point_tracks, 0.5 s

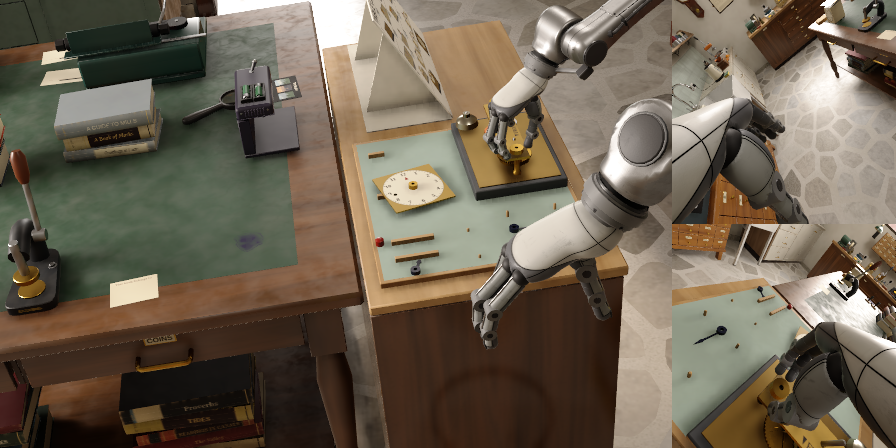R 345 -148 1906, 13 78 61, -92 33 -23, 35, tips 14 25 134, 25 77 135, 6 76 135, -11 43 71. L 220 94 1056, 13 79 60, 99 -16 -1, 104, tips 9 10 133, 25 -112 135, 6 -113 135, -11 -113 131. Base. Camera 1172, -13 -79 -60
0: (514.1, 91.1, 1.832)
1: (528.2, 140.8, 1.912)
2: (503.0, 149.9, 1.899)
3: (0.014, 0.025, 0.134)
4: (0.025, 0.077, 0.135)
5: (0.006, 0.076, 0.135)
6: (-0.011, 0.043, 0.071)
10: (542.3, 222.7, 0.984)
11: (600.7, 303.2, 1.056)
12: (484.9, 321.3, 1.057)
13: (0.009, 0.010, 0.133)
14: (0.025, -0.112, 0.135)
15: (0.006, -0.113, 0.135)
16: (-0.011, -0.113, 0.131)
base: (0.000, 0.000, 0.000)

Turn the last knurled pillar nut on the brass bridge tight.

0: (514.4, 89.8, 1.832)
1: (518.1, 136.6, 1.925)
2: (512.7, 152.4, 1.885)
5: (0.006, 0.075, 0.135)
6: (-0.011, 0.043, 0.070)
10: (542.9, 222.2, 0.984)
11: (601.3, 302.6, 1.056)
12: (485.6, 320.7, 1.057)
